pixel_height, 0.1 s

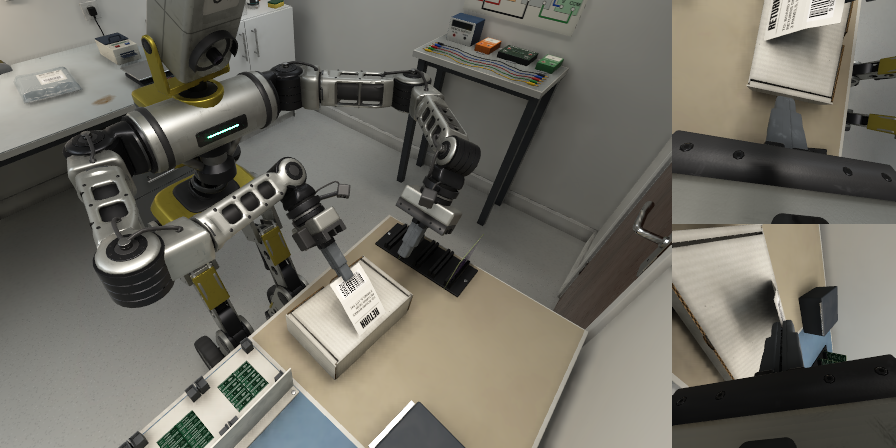R 30 561 418, 54 62 -57, 43 -78 -46, 0. L 154 570 485, -37 86 -35, -69 0 72, 0. Base. Camera 707, 2 72 70, 100 -3 0

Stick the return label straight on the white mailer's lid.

R339275127500500500499 L400264132496500503500 B500500500
